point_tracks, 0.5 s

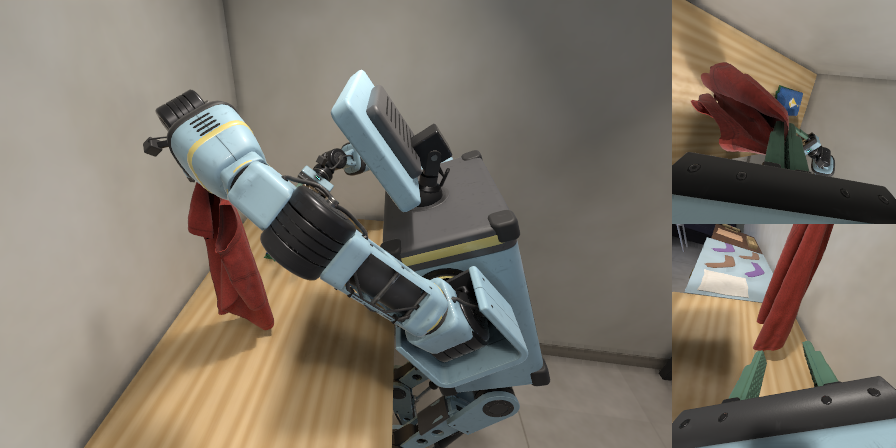R -120 -59 1087, -53 74 -42, -80 -59 -3, 50. L -267 -108 780, -9 33 94, 8 -94 33, 3. Base. Camera 1650, 1 -84 -54
0: (317.7, 177.5, 1.137)
1: (305.5, 210.7, 1.089)
2: (287.3, 197.3, 1.086)
10: (200.0, 145.5, 0.667)
11: (215.7, 169.9, 0.784)
12: (213.8, 179.0, 0.776)
base: (0.000, 0.000, 0.000)

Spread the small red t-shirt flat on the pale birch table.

0: (313.7, 181.6, 1.110)
1: (298.8, 214.8, 1.058)
2: (280.7, 201.4, 1.067)
10: (202.3, 137.5, 0.667)
11: (204.1, 170.0, 0.773)
12: (202.2, 177.4, 0.763)
